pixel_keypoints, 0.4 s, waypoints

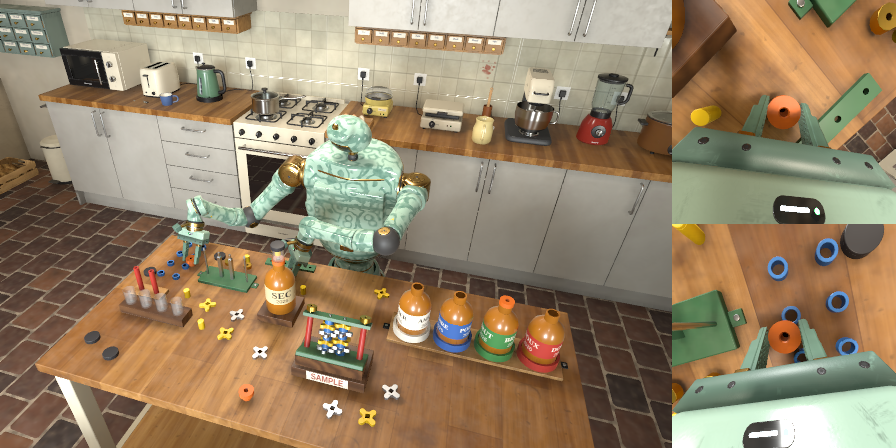R -562 137 1749, -17 97 18, -94 -22 27, 40. L -172 185 1694, -39 83 41, -31 -54 79, 41. Base. Camera 1106, 2 -84 -54

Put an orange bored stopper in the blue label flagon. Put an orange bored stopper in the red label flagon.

R359498491357543495352541488 L465526492452558490454570495 B500500500
